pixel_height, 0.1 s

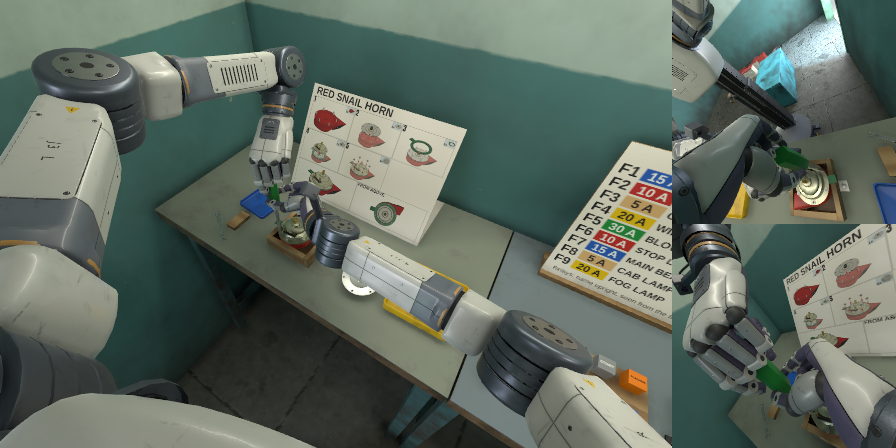R -134 482 517, -88 31 36, 38 0 93, 12, tips 15 27 124, 15 63 125, 7 45 63, -10 42 56, -22 41 51. L -138 440 516, 1 100 0, 22 0 97, 24, tips 15 -20 124, 15 -74 126, 7 -43 75, -10 -40 66, -21 -39 59. Base. Head 24 48. Camera 646, 0 74 67, 100 0 0

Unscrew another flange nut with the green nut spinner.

R275195165500500500488t501513497i502487496m500500500r500500500l501500501 L270181207500523502499t500500500i500500500m500499500r500500500l500500500 B500500500 E499500
